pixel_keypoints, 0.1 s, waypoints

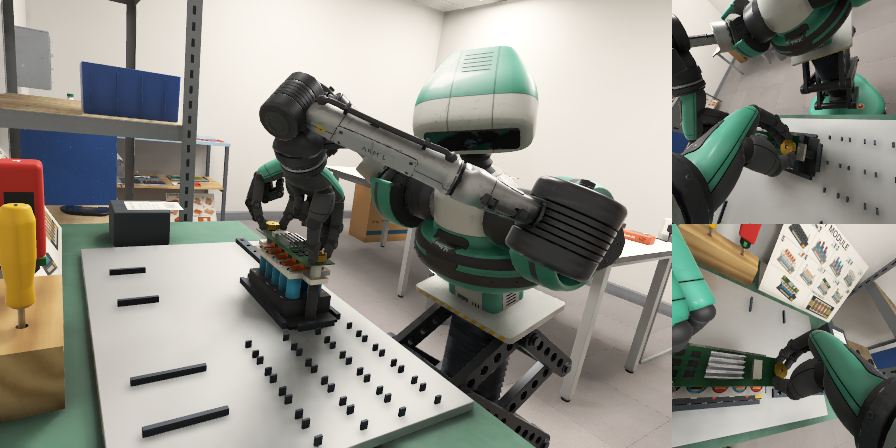R -111 -4 753, -13 96 24, -98 -9 -16, 18, tips 15 30 125, 24 63 126, 6 63 125, -11 43 56, -22 41 51. L -25 38 618, -13 96 24, -34 18 -92, 19, tips 15 -30 124, 24 -63 125, 6 -63 126, -10 -43 55, -22 -42 50. Base. Camera 313, 13 -96 -24

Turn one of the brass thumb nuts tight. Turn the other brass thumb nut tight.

R443391500448493509426493490t500499500i500501500m500501500r500500500l500500500 L493412501482542495484529505t500501500i500499500m500499500r500501500l500500500 B500500500
